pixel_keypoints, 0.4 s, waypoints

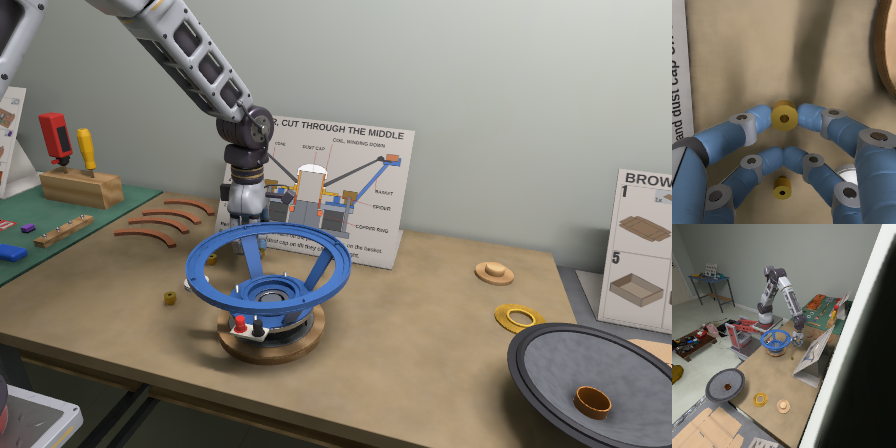R -173 50 863, -5 89 45, -10 44 -89, 15, tips 19 -15 146, 18 16 146, -18 4 146, -18 -7 146. Base. Camera 488, 5 -89 -45

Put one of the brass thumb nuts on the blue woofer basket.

R413376417417466416414471430t500511495i500483494m500485492r500514493 B500500500
